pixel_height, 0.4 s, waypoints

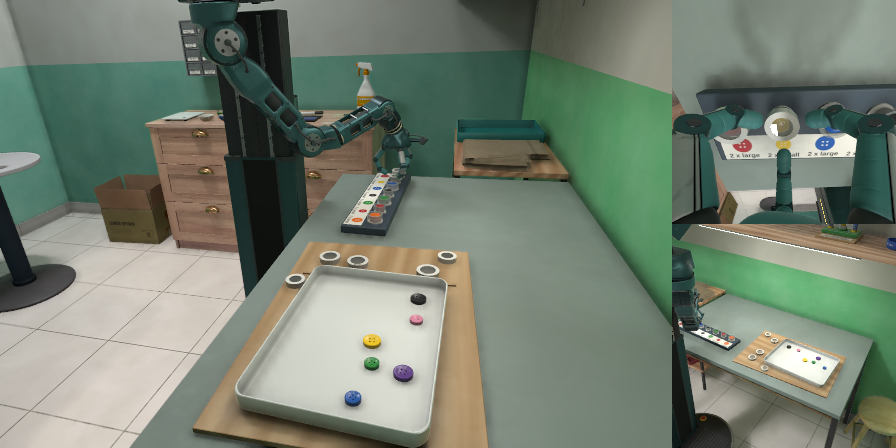R 186 452 1415, 0 100 0, -75 0 -66, 54, tips 0 -35 140, 31 18 141, -31 18 141. Base. Camera 509, -2 41 91, 100 4 0

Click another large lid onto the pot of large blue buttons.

R382181075500507500501t500500500i500500500m500500500
